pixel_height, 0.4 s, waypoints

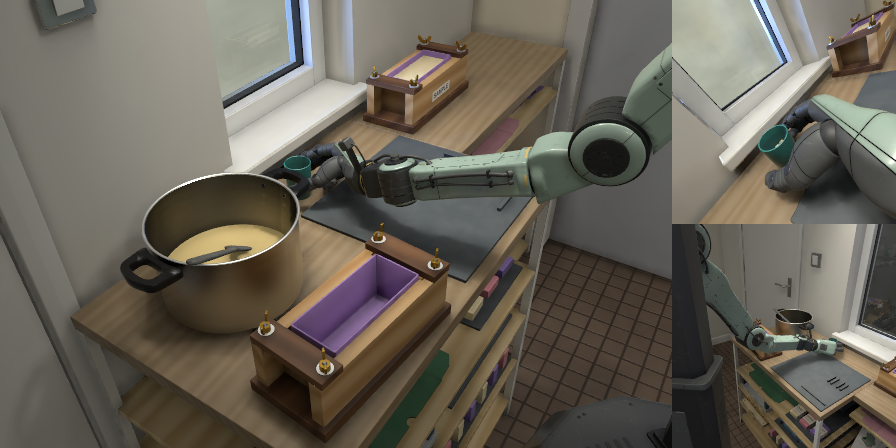R -101 661 1046, -88 45 17, 18 0 98, 73, tips 19 10 149, 31 102 150, 8 102 150, -13 49 80. Base. Camera 703, -3 60 80, 100 4 0

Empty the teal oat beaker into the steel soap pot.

R299176041500500500488t500505500i500492500m500492500r500500500 B500500500
